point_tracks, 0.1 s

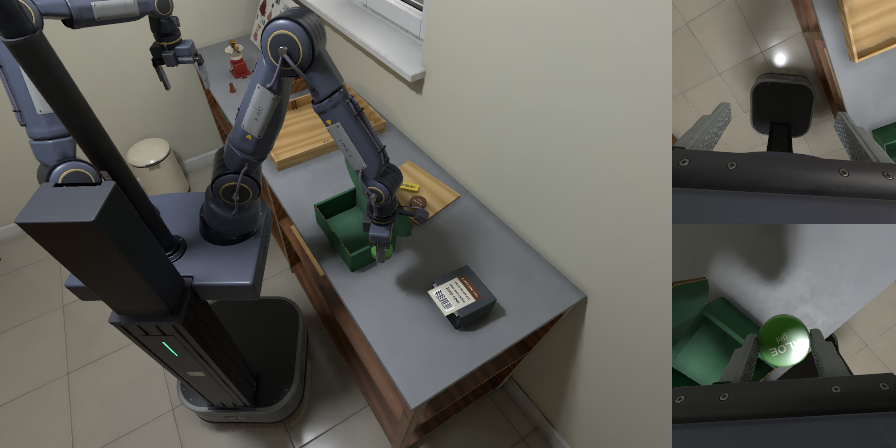R 117 61 941, 9 65 76, -21 76 -62, 54. L -442 -414 1108, 6 64 77, 100 -2 -6, 110. Base. Camera 936, -6 -64 -77
0: (381.6, 215.6, 0.850)
1: (383.3, 235.9, 0.963)
2: (379.5, 259.1, 0.918)
10: (169.9, 42.7, 1.016)
11: (207.4, 82.7, 1.104)
12: (164.6, 84.4, 1.112)
base: (0.000, 0.000, 0.000)

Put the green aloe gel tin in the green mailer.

0: (368.7, 204.8, 0.897)
1: (373.7, 226.7, 1.007)
2: (369.3, 245.4, 0.968)
10: (170.0, 42.7, 1.016)
11: (207.5, 82.6, 1.104)
12: (164.8, 84.4, 1.112)
